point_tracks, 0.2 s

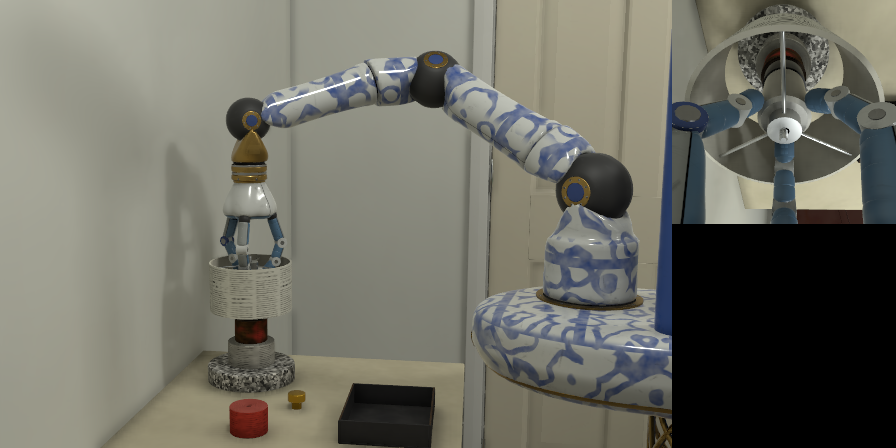R -145 76 1463, 0 99 15, 79 9 -61, 40, tips 0 -27 147, 24 14 147, -26 15 146. Base. Camera 489, 0 -99 -15
0: (248.6, 197.4, 1.445)
1: (237.1, 265.2, 1.481)
2: (262.7, 269.5, 1.445)
3: (0.000, -0.027, 0.147)
4: (0.024, 0.014, 0.147)
5: (-0.026, 0.015, 0.146)
base: (0.000, 0.000, 0.000)

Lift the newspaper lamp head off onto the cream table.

0: (248.7, 197.3, 1.445)
1: (240.8, 265.7, 1.476)
2: (258.9, 268.8, 1.450)
3: (0.000, -0.004, 0.136)
4: (-0.003, -0.002, 0.131)
5: (0.001, -0.001, 0.131)
